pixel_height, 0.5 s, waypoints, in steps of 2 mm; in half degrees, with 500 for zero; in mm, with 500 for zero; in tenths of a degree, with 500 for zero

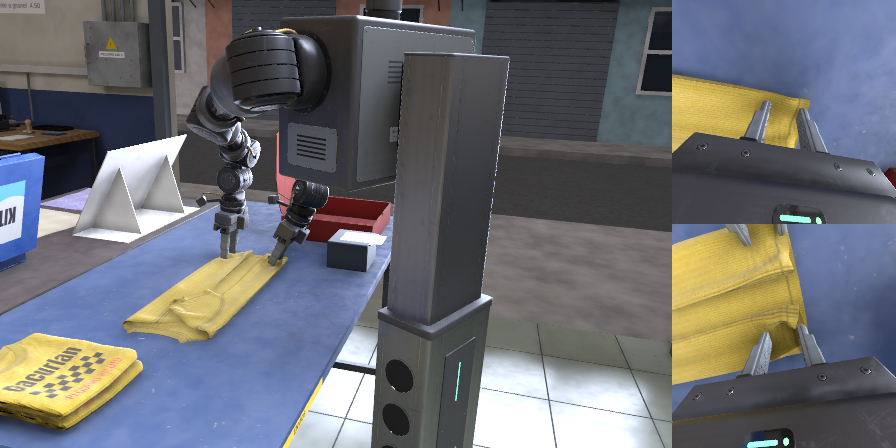R -142 512 1387, -42 90 12, 28 0 96, 38. L -278 513 1427, -10 99 3, 28 0 96, 37. Base. Camera 1331, 1 28 96, 100 -4 0

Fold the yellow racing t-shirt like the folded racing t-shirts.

R275258408500502500493 L227252407500500500494 B500500500
